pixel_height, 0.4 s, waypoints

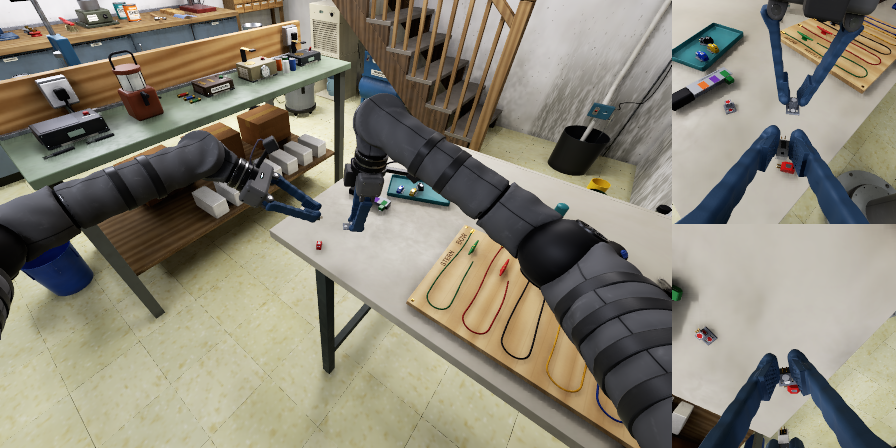R 47 471 496, -11 99 4, 5 4 -100, 10. L -51 447 505, 81 58 1, -1 4 -100, 10. Camera 551, 0 69 72, 100 0 0

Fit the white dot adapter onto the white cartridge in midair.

R386213131505518523490 L355201158506512520490
